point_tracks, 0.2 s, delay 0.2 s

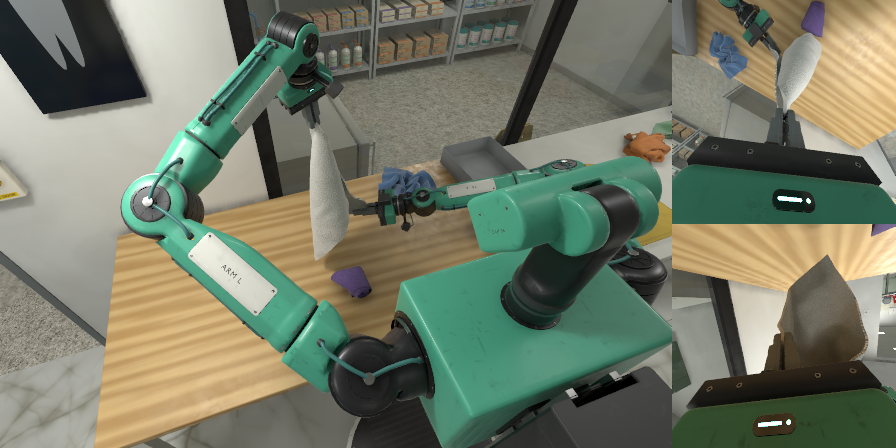R 66 -42 1116, -96 11 27, -8 78 -62, 3. L -53 -237 808, 11 45 89, -80 57 -19, 5. Base. Camera 990, -2 -67 -74
0: (393.6, 204.8, 1.084)
1: (356.0, 206.9, 1.123)
2: (355.6, 212.5, 1.109)
10: (302.1, 77.5, 0.701)
11: (307.5, 122.9, 0.805)
12: (316.4, 117.2, 0.810)
base: (0.000, 0.000, 0.000)

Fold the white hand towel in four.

0: (412.1, 186.8, 1.051)
1: (374.5, 194.4, 1.104)
2: (374.7, 200.2, 1.091)
10: (293.9, 82.0, 0.700)
11: (305.8, 123.5, 0.807)
12: (315.8, 117.6, 0.808)
